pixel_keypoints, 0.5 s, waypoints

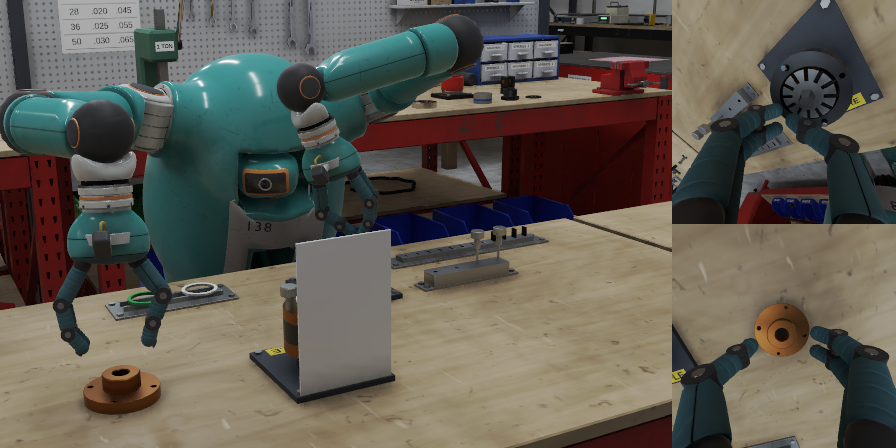R -254 129 1030, 4 99 11, -98 6 -19, 58, tips 0 -38 145, 12 37 146, -12 37 146. L 32 6 1394, 36 89 29, -90 25 34, 2, tips 0 10 145, 12 -10 146, -12 -8 146. Base. Camera 1320, -2 -97 -26

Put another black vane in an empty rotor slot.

R273512500316661500243670500t500500500i500499500m500500500 L560386541568488549583479558t500501501i500499501m500498500
